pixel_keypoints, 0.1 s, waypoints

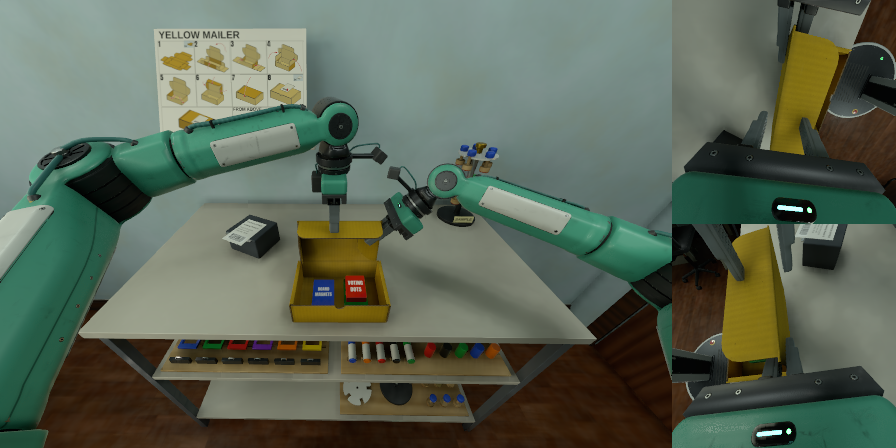R 85 35 555, -71 59 40, -3 -58 81, 7. L -4 -9 512, 0 81 58, 1 58 -81, 48. Base. Head 0 35. Camera 1299, 0 -82 -58

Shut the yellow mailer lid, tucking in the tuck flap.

R573475503533523509532515498 L497425511498513504498485514 B500500500 E499500
